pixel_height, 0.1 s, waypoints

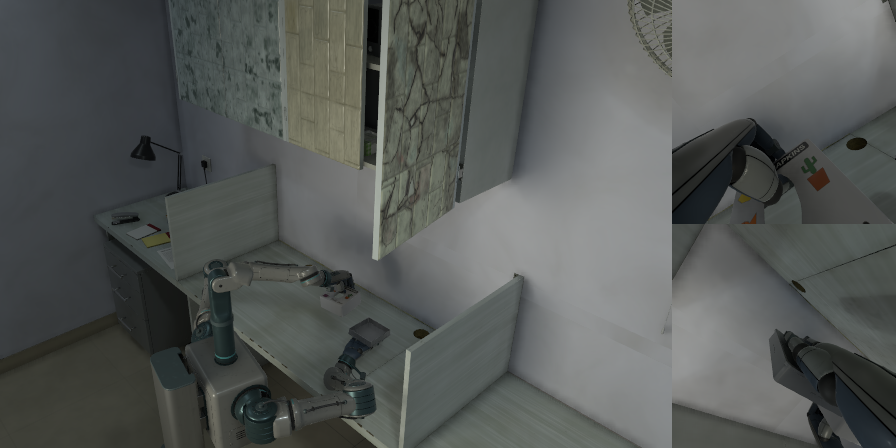R 127 1315 1752, 28 -88 37, 44 47 77, 26, tips 55 104 74, 27 140 92, 5 151 96, -18 142 92, -40 121 81. L 68 1307 1959, 41 90 16, -65 41 -63, 0, tips 15 -42 121, 21 -58 122, 3 -52 122, -13 -53 119, -27 -56 107. Camera 1517, 0 46 89, 100 -1 0

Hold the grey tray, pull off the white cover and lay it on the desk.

R368325203500501500499t499500500i500500499m500500500r500500500l500499500 L347294187499508501500t501477489i499511496m501508496r500499500l500500500
